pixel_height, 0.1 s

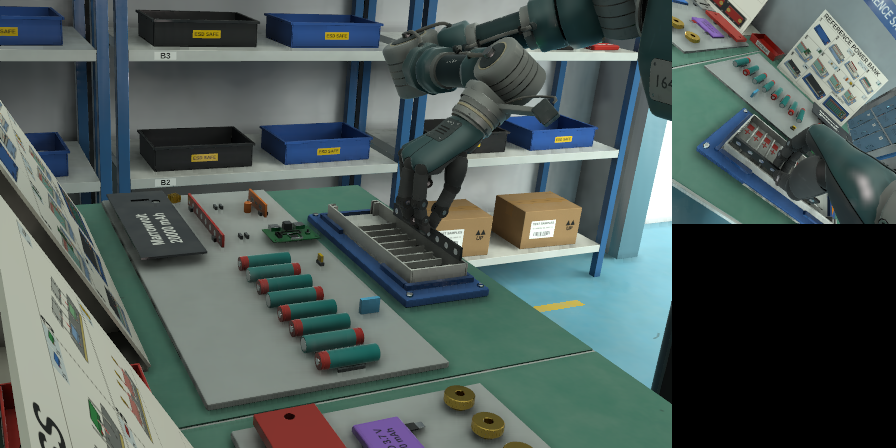R 145 360 1002, -5 100 1, -88 -4 -47, 0, tips 15 39 124, 24 54 125, 6 53 125, -10 43 56, -22 42 51. Base. Camera 419, 3 35 94, 100 -7 0

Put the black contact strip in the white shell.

R426225052501499501500t501510497i499496498m499495497r500500500l501500500 B500500500
